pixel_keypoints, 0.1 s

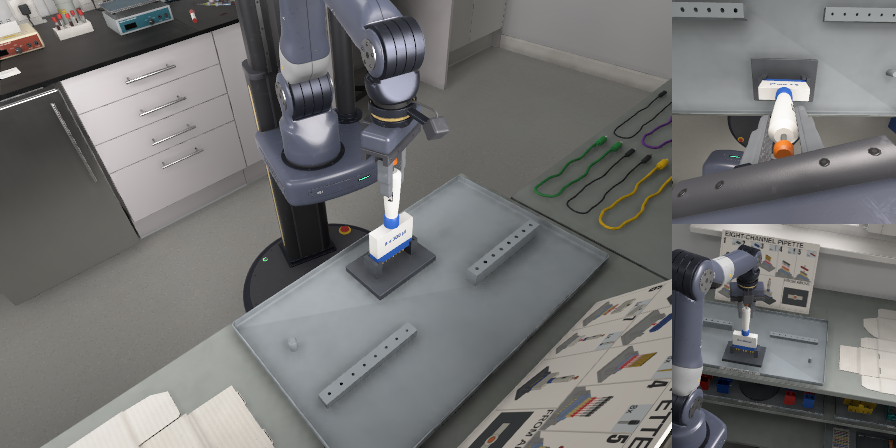R 93 -69 743, 8 73 68, -55 60 -59, 29. Base. Camera 669, -8 -73 -68

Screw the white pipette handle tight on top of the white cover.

R555341500568425499540449502 B500500500
